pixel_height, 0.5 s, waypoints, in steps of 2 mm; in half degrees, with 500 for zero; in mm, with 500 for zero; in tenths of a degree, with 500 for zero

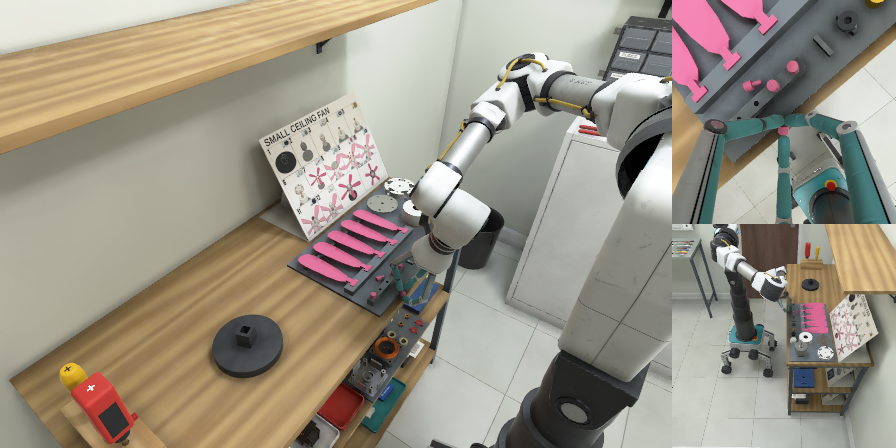R 158 723 681, -24 93 28, 91 32 -28, 11, tips 0 -7 200, 6 4 200, -20 11 200. Base. Camera 1544, 0 61 79, 100 0 0

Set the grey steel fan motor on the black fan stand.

R403288410500500500496t500501500i500500500m504498500
